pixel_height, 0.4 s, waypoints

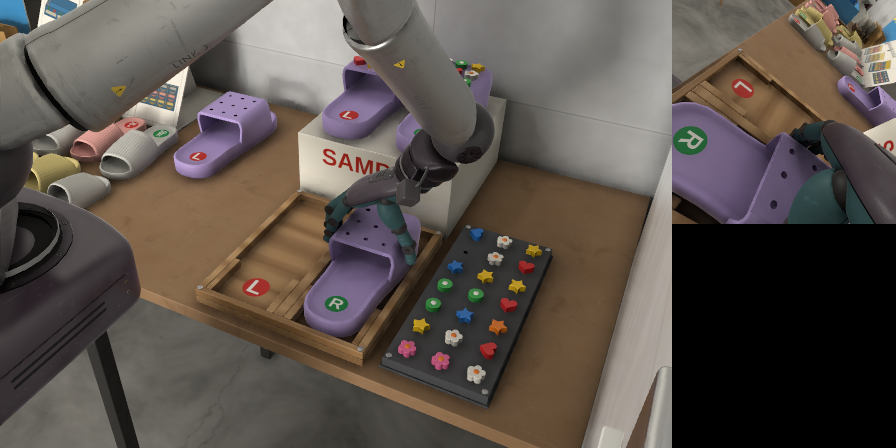R 47 609 771, 1 100 0, -89 1 45, 96, tips 15 -17 120, 21 110 122, 4 110 123, -13 111 119, -28 106 101. Base. Camera 656, 0 59 80, 100 0 0

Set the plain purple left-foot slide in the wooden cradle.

R369243051t500500500i500500500m500500500r500501500l499502498 B500500500
